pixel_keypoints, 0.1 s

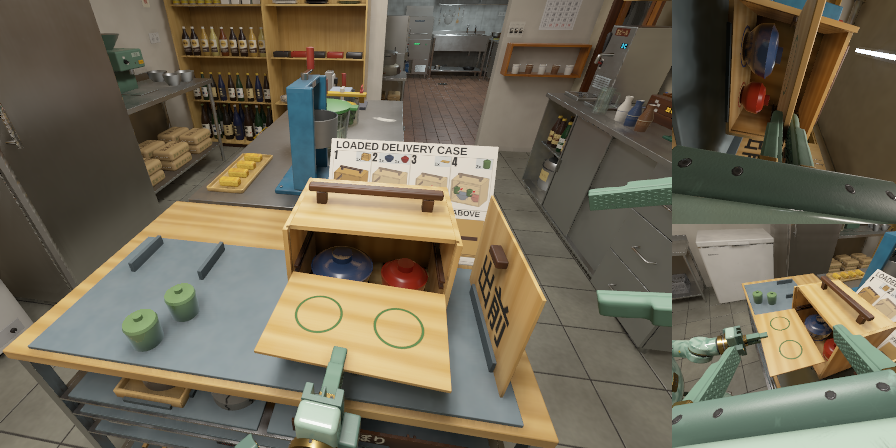R 234 18 279, -78 7 62, 41 -69 60, 110. L 4 195 472, 22 -54 81, -1 -83 -55, 6. Base. Head 9 33. Camera 1370, 0 -84 -55

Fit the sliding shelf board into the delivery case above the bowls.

R921520501 L479827514502688514502700507 B500500500 E500501
